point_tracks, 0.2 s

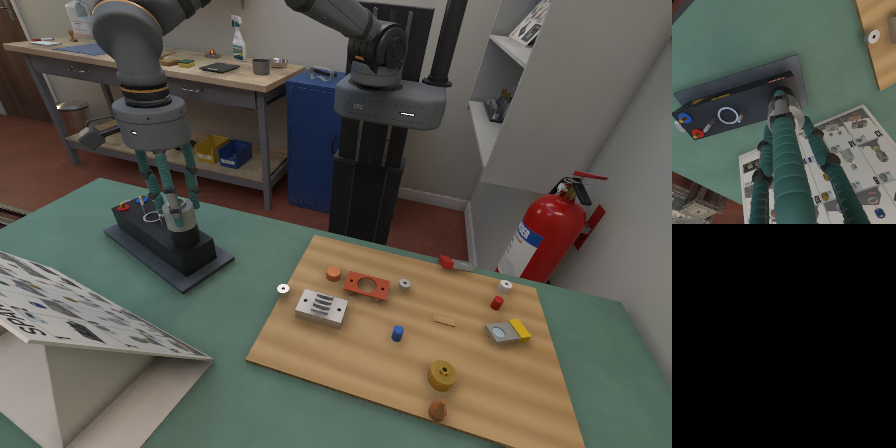R -301 -28 601, -7 80 60, 99 14 -7, 53. Base. Camera 507, 8 -80 -60
0: (161.2, 148.9, 0.529)
1: (159.1, 205.4, 0.603)
2: (195.5, 210.7, 0.598)
base: (0.000, 0.000, 0.000)

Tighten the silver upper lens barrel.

0: (161.6, 149.1, 0.529)
1: (165.3, 202.3, 0.613)
2: (189.8, 214.2, 0.589)
